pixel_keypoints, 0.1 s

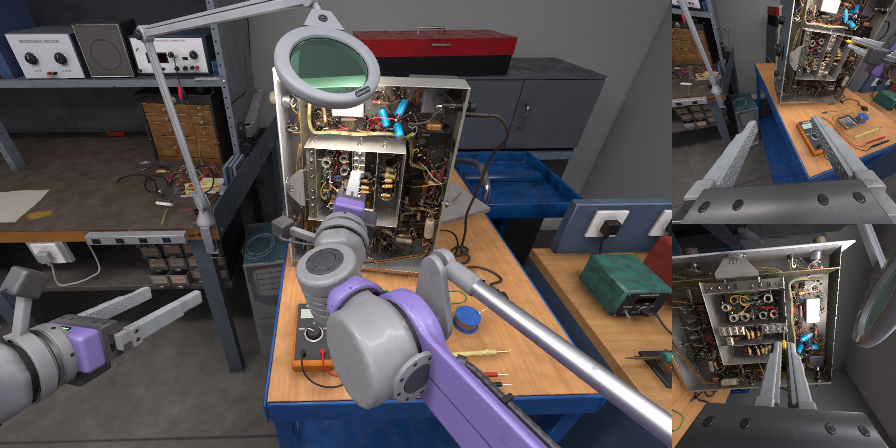R 30 -70 577, 14 -58 80, 17 -79 -60, 7. L -233 101 473, 35 -20 92, 93 -1 -36, 80. Camera 1533, 0 -81 -58

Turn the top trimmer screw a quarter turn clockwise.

R508503490517448488518432495 L240675499
